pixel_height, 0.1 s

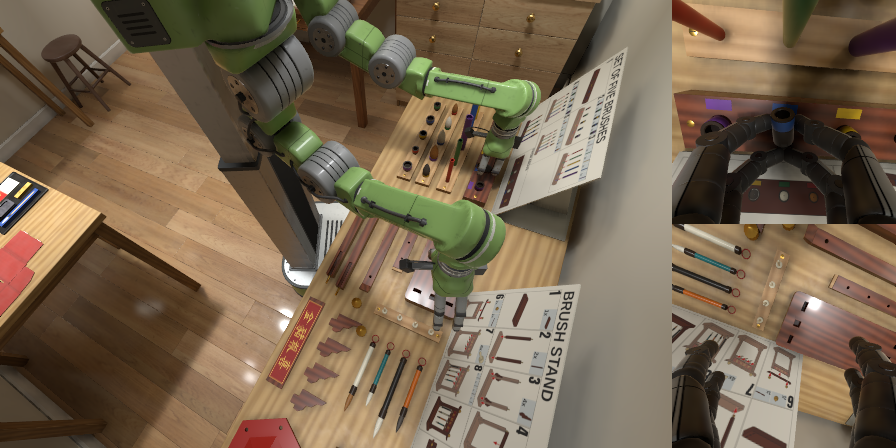R 118 688 210, 0 100 0, 7 0 100, 126, tips 18 -74 147, 18 74 147, -18 74 147, -18 -74 147. L 326 838 614, 0 100 1, 41 -1 91, 16, tips 19 14 147, 18 -17 146, -18 -5 143, -18 6 143. Base. Camera 866, -13 87 48, 99 15 0

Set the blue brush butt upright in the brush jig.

R442288178500500500500i500500500m500500500r500500500 L488165034500500500486t500485494i500522491m500511495r500489495 B500500500
